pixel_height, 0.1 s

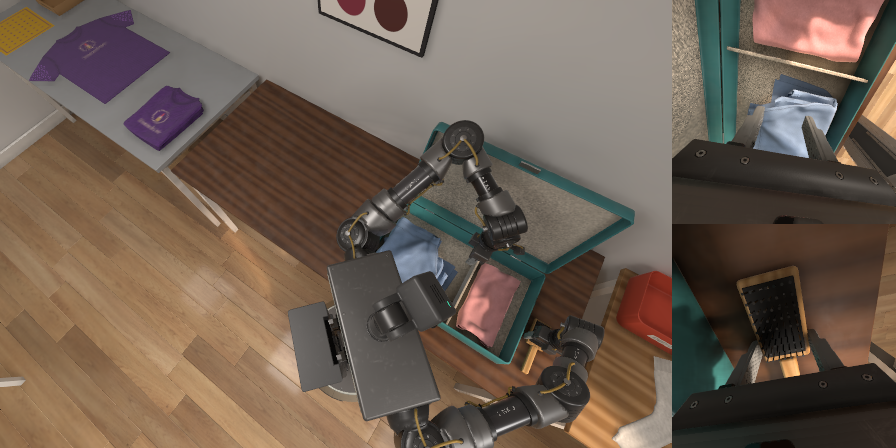R 717 1248 48, 0 100 0, 83 0 -55, 63. L 440 1008 316, 0 100 0, -57 0 -82, 54. Base. Camera 1261, -3 92 40, 100 3 0

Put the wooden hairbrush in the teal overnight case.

R536341014500500500490 L473253252 B500500500
